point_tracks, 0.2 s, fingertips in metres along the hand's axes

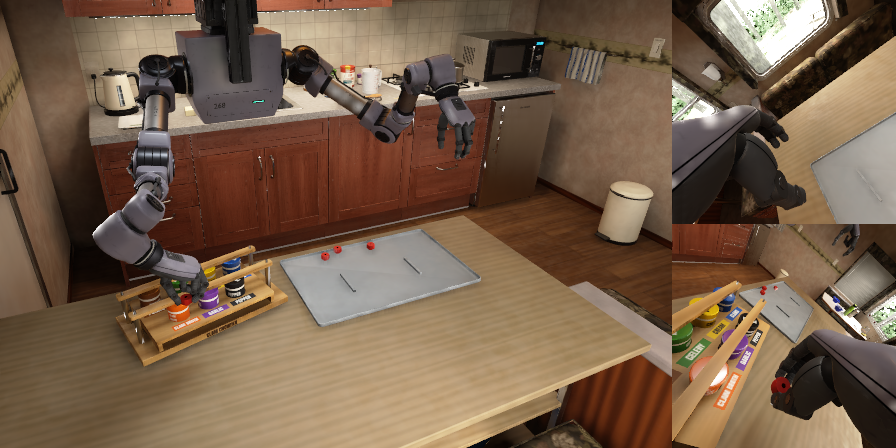R -336 163 1088, 0 88 47, 87 -24 44, 18, tips 14 29 124, 22 62 125, 5 63 125, -12 43 56, -28 40 51. L 317 -207 1345, 0 88 48, -44 -43 79, 66, tips 15 -6 125, 24 -88 125, 5 -87 126, -11 -40 66, -27 -38 59. Base. Camera 1673, 1 -88 -48
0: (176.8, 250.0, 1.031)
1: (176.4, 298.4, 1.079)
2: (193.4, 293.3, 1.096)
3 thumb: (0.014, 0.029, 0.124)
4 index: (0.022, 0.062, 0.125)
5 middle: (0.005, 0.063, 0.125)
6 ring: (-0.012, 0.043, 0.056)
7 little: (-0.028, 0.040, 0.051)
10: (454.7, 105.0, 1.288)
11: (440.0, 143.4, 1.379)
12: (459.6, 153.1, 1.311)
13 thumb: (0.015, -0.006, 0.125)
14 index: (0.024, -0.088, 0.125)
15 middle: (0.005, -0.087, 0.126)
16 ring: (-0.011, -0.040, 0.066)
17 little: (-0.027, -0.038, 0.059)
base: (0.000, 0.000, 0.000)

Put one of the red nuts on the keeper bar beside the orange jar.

0: (177.1, 250.0, 1.032)
1: (180.1, 297.3, 1.083)
2: (190.4, 294.2, 1.094)
3 thumb: (0.017, 0.052, 0.117)
4 index: (0.021, 0.049, 0.121)
5 middle: (0.005, 0.053, 0.122)
7 little: (-0.027, 0.040, 0.051)
10: (454.8, 105.0, 1.288)
11: (440.1, 143.3, 1.380)
12: (459.6, 153.0, 1.312)
13 thumb: (0.015, -0.006, 0.124)
14 index: (0.025, -0.088, 0.125)
15 middle: (0.005, -0.088, 0.125)
16 ring: (-0.012, -0.040, 0.065)
base: (0.005, -0.022, -0.015)
